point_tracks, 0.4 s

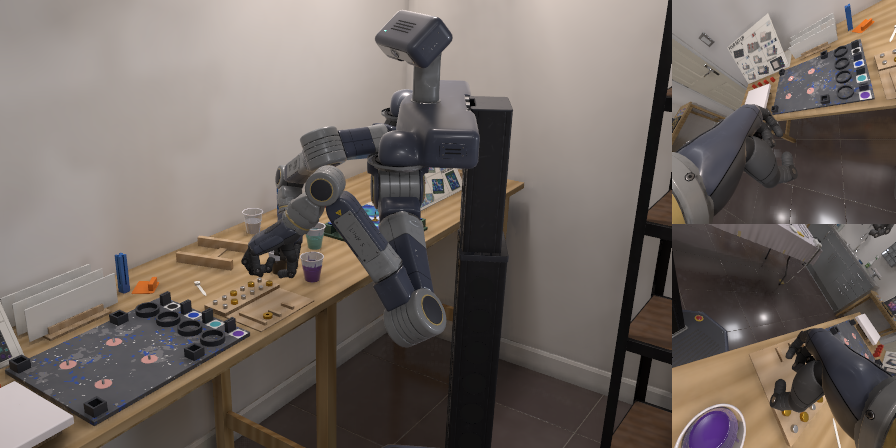R -107 110 2038, 0 93 37, 0 36 -93, 22, tips 16 21 106, 17 73 108, 6 43 74, -10 40 66, -21 39 59. L -130 111 1532, 0 93 37, 99 4 -11, 15, tips 17 -26 107, 17 -68 108, 6 -44 74, -10 -40 66, -21 -39 60. Base. Camera 934, 0 -93 -36
0: (293.5, 222.2, 1.994)
1: (294.9, 261.1, 2.058)
2: (294.2, 267.6, 2.019)
3: (0.016, 0.021, 0.106)
4: (0.017, 0.073, 0.108)
5: (0.006, 0.043, 0.074)
6: (-0.010, 0.040, 0.066)
7: (-0.021, 0.039, 0.059)
10: (267.8, 222.5, 1.488)
11: (278.4, 278.9, 1.530)
12: (261.1, 278.0, 1.534)
13: (0.017, -0.026, 0.107)
14: (0.017, -0.068, 0.108)
15: (0.006, -0.044, 0.074)
16: (-0.010, -0.040, 0.066)
17: (-0.021, -0.039, 0.060)
base: (0.000, 0.000, 0.000)

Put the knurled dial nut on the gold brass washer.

0: (269.8, 237.6, 1.899)
1: (268.8, 278.2, 1.961)
2: (274.2, 284.7, 1.925)
4: (0.016, 0.072, 0.108)
10: (267.8, 222.6, 1.488)
11: (278.4, 279.0, 1.530)
12: (261.0, 278.1, 1.534)
15: (0.006, -0.044, 0.073)
